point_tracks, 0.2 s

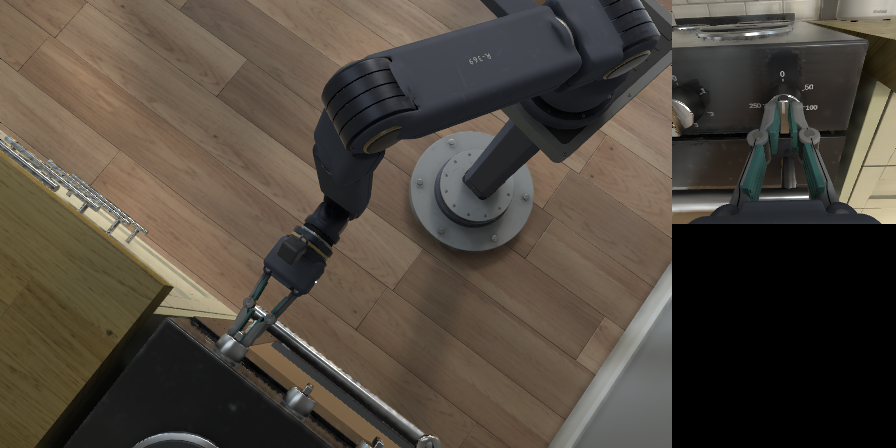R -122 144 810, -60 79 -14, -80 -59 11, 10. Camera 1764, -1 -17 -98
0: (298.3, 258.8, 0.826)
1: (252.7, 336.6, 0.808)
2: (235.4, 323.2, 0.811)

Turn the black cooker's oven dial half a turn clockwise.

0: (298.2, 258.7, 0.824)
1: (249.6, 334.5, 0.806)
2: (238.2, 325.3, 0.811)
